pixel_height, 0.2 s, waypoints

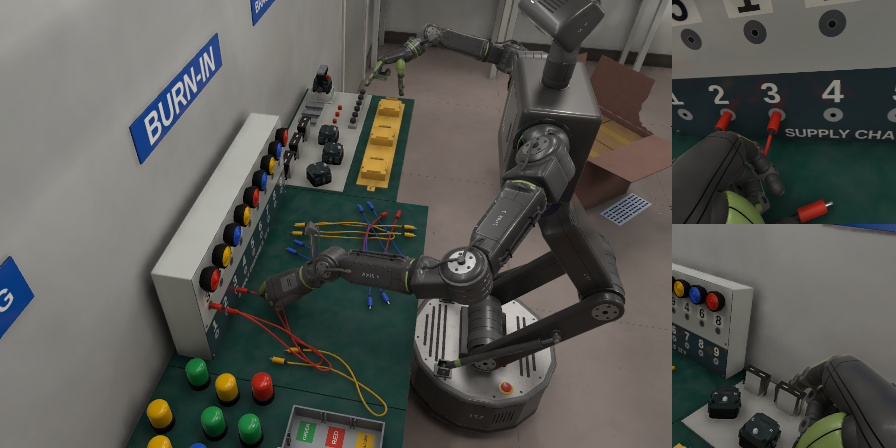R 158 795 1524, -23 83 -51, -95 -31 -6, 72, tips 15 -12 123, 16 105 124, 6 44 75, -10 40 66, -21 39 60. L -132 1003 852, -13 90 41, 96 0 29, 10, tips 18 -29 107, 17 -65 108, 6 -43 75, -10 -40 66, -22 -39 60. Base. Camera 1030, 0 67 74, 100 -1 0

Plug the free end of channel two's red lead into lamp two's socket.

R383087235500501501499t500500500i500500500m500500500r500500500l500500500 L278292012500500500501t500500500i499500500m500500500r500500500l501500500 B500501500
